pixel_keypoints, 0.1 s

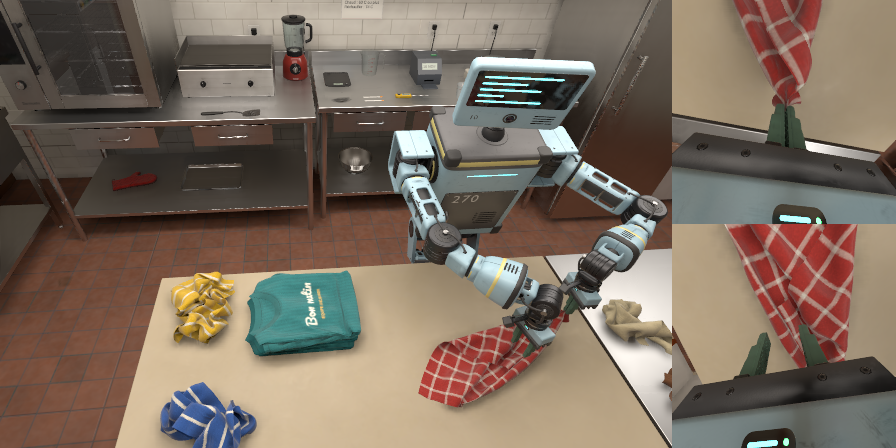R 546 361 1209, -3 75 66, -35 -62 70, 41. L 753 276 1324, -3 75 66, -10 -66 74, 2. Base. Camera 2004, 3 -75 -67

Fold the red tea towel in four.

R696644500689693500676668500 L746590500729623497731628503 B500500500
